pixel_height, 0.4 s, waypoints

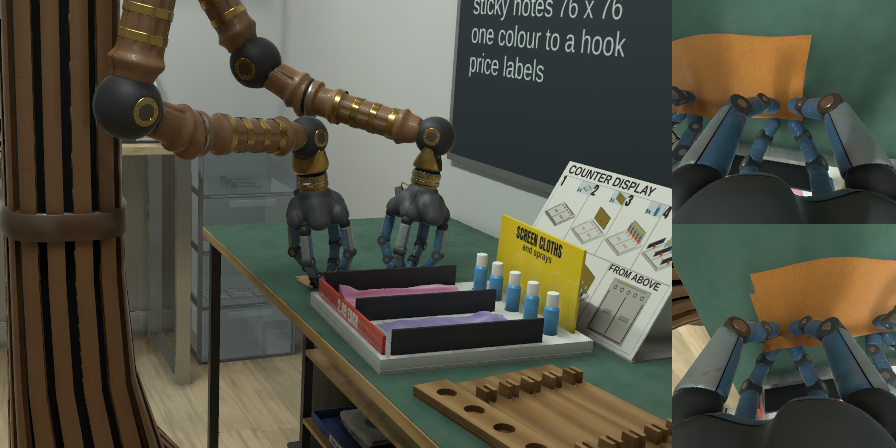R 0 521 1796, 16 99 6, 89 -12 -44, 23, tips 0 -22 179, 23 0 179, 0 21 178, -21 0 179. L 166 521 1855, -16 99 -6, 43 12 90, 23, tips 0 22 179, 21 -1 178, 0 -21 178, -21 0 179. Base. Camera 548, 1 23 97, 100 -4 0

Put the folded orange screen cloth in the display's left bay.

R325273028500500500499t500501500i498500500m500501500r500500500 L403269027500500500499t500499501i500501501m500499501r500500501 B500500500
